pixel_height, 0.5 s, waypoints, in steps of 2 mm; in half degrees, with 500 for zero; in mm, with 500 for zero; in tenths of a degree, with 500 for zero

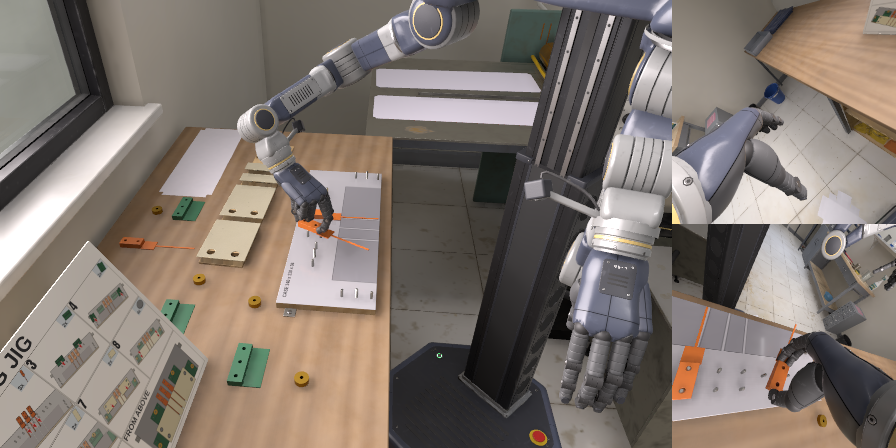R -50 665 901, 0 100 -1, 85 -1 -53, 44, tips 15 15 124, 24 75 125, 6 75 126, -10 43 56, -22 42 51. L 292 500 405, 0 100 0, 36 0 93, 96, tips 15 12 123, 21 -106 124, 4 -106 125, -13 -107 122, -28 -104 102. Base. Camera 1578, 0 60 80, 100 -1 0

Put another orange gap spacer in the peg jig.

R313214451501448500485t502523496i499488498m500488497r500499500l501499500 B500500500
